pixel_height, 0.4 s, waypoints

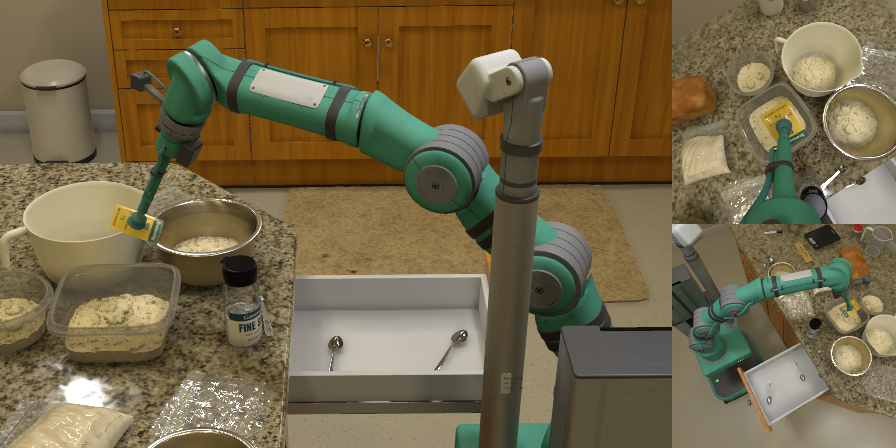R -334 906 1563, -42 89 15, 39 3 92, 0. Camera 1262, -1 50 86, 100 1 0

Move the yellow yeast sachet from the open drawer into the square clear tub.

R115268280495498488500
